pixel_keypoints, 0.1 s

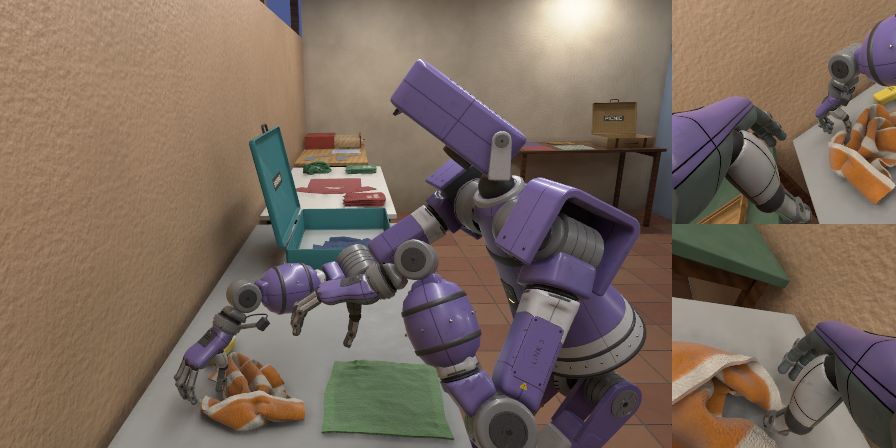R -285 367 1060, -5 96 26, -74 14 -66, 47, tips 15 16 124, 21 78 126, 4 78 125, -13 79 122. L -22 199 893, -32 90 29, 94 33 2, 80, tips 15 1 125, 21 -94 126, 4 -94 125, -12 -95 122. Base. Camera 683, -2 -96 -28

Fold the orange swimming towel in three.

R370681504384748501358763506t500500500i500500500r500499500 L508575500t500500500i500500500m500500500r500500500 B500500500
